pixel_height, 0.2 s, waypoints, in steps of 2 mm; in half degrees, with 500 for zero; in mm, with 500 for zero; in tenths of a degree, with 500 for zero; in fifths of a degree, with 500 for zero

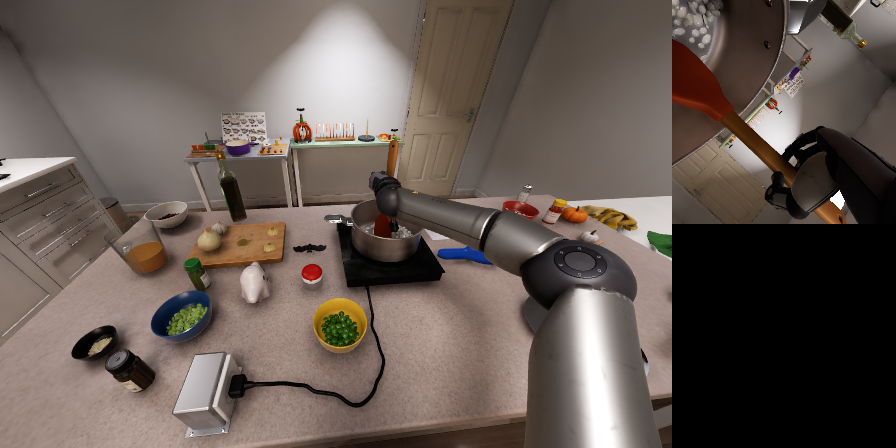R 161 284 616, 65 18 74, -75 0 66, 7, tips 13 25 90, 15 52 91, 5 38 53, -8 37 47. Base. Head -6 35. Camera 1464, 0 58 81, 100 0 0

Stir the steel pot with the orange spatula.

R389179590500500500493t503523486i505477484m500500500r500500500 B500500500
